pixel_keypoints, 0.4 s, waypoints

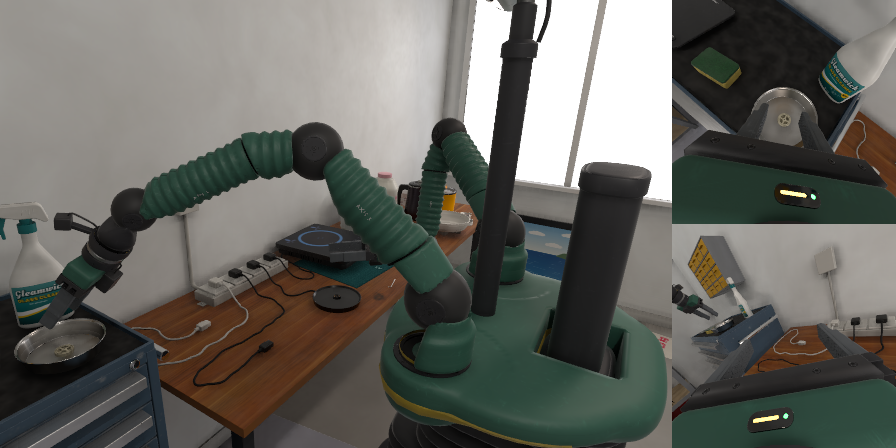R -7 79 1265, -100 7 -3, -4 -18 98, 110. L -499 158 813, -65 70 31, 9 -33 94, 54. Base. Camera 748, 2 -94 -33

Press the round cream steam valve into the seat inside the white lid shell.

R538535500497549500496532500 L258617547240660544214694548 B500500500
